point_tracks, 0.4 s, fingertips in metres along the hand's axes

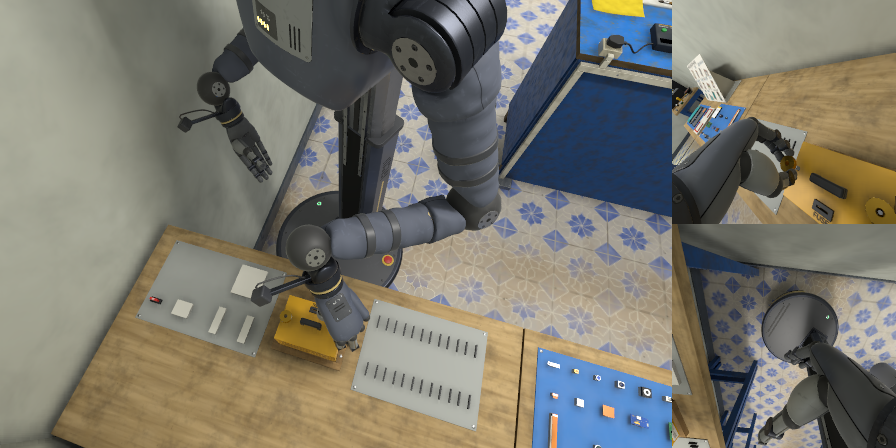R -193 -135 930, 62 79 3, -20 13 97, 96, tips 15 -12 123, 21 106 124, 4 106 125, -13 107 122, -28 104 102. L 2 208 702, 0 44 90, -55 -75 37, 16, tips 15 -30 124, 24 -61 126, 6 -62 125, -10 -43 56, -22 -42 51. Base. Camera 847, -1 -44 -90
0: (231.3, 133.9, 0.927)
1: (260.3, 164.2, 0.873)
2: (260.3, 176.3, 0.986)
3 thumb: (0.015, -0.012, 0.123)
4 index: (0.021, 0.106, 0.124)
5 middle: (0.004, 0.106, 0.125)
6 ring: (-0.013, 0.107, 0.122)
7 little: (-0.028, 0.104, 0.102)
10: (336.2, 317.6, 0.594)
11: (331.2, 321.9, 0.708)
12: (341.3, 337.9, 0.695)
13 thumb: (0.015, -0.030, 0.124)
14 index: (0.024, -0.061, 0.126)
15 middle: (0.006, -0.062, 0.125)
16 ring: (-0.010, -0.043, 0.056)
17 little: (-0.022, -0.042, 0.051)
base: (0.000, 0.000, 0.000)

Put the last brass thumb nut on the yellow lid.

0: (231.3, 133.9, 0.926)
1: (260.3, 164.2, 0.873)
2: (260.4, 176.3, 0.986)
10: (336.6, 317.9, 0.600)
11: (333.3, 325.6, 0.711)
12: (339.1, 334.9, 0.704)
13 thumb: (0.016, -0.041, 0.121)
14 index: (0.023, -0.053, 0.124)
15 middle: (0.006, -0.058, 0.123)
17 little: (-0.021, -0.041, 0.051)
